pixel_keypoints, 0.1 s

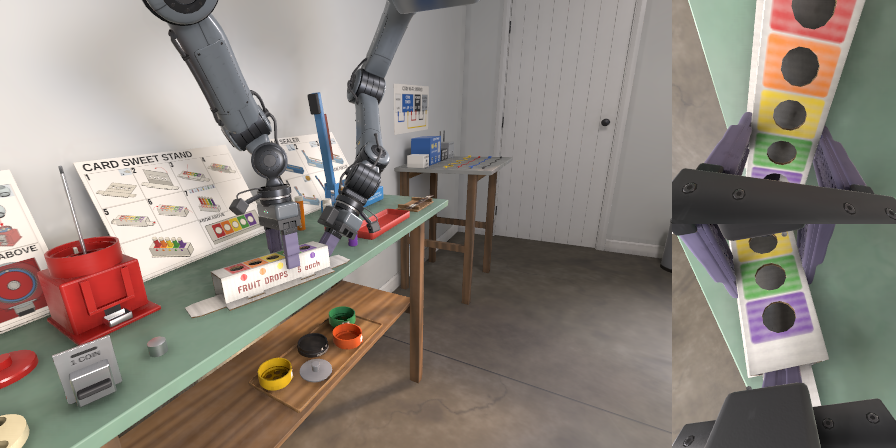R -38 79 799, -49 87 -11, -56 -21 80, 0. L -110 74 748, 12 97 21, -59 -11 80, 62. Base. Camera 1176, -6 -95 -29

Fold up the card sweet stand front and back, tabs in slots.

R509489508487558504481553511 L441468495440546491456556501 B500500500
